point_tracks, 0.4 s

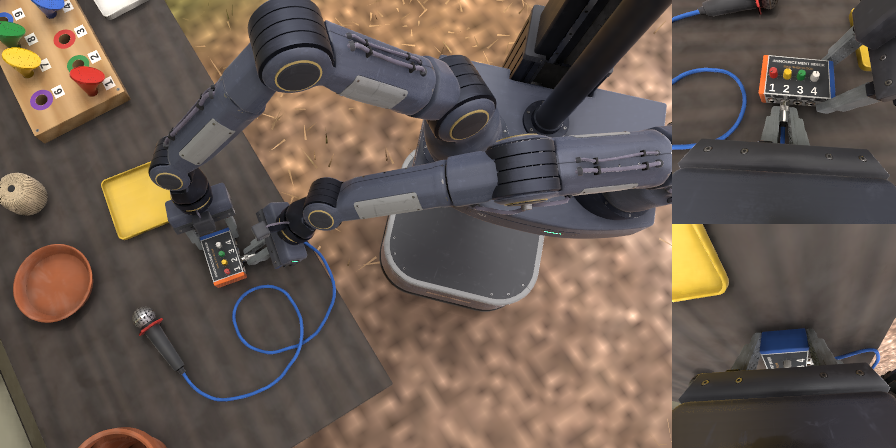R -233 25 1049, 13 55 83, 94 -33 8, 60. L -161 60 1035, -65 42 64, -34 -91 25, 12. Camera 1039, 0 -26 -97
0: (194.8, 199.7, 0.950)
1: (196.2, 242.5, 1.046)
2: (235.3, 228.9, 1.052)
10: (288.4, 228.3, 0.958)
11: (249.3, 246.4, 1.039)
12: (254.3, 261.4, 1.031)

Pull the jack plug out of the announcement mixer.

0: (194.7, 199.3, 0.949)
1: (198.6, 241.5, 1.045)
2: (232.8, 229.5, 1.051)
10: (291.2, 226.4, 0.957)
11: (253.4, 247.7, 1.037)
12: (256.7, 257.2, 1.032)
